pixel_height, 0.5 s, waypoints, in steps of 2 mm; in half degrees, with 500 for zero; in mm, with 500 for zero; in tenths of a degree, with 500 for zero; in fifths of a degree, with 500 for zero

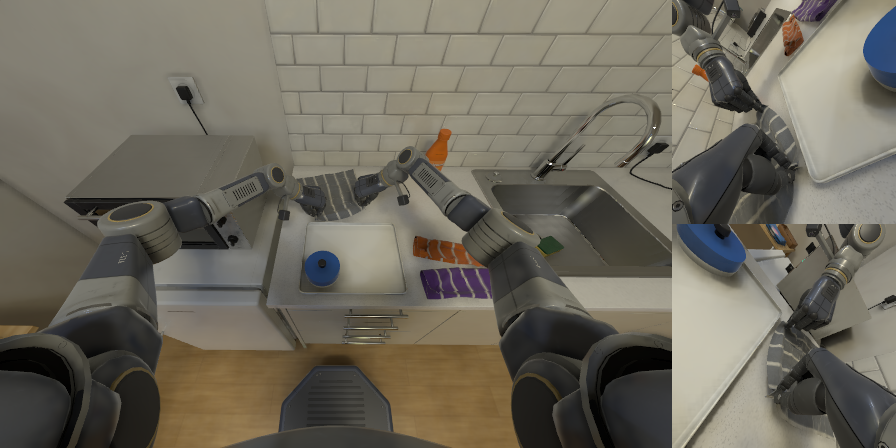R 99 587 556, 0 97 24, -100 0 0, 0, tips 15 41 125, 16 56 127, 7 45 63, -10 43 56, -22 42 51. L -72 604 522, -3 98 22, -99 0 -15, 0, tips 15 -39 125, 18 -53 126, 6 -45 63, -10 -43 56, -22 -42 51. Base. Head 0 52. Camera 1540, 0 79 62, 100 0 0

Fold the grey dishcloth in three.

R364198489501496500500t500513496i503484494m500500501r500500500l500500500 L314203485502510500501t501487496i501513495m500500499r500500500l500500500 B500500500
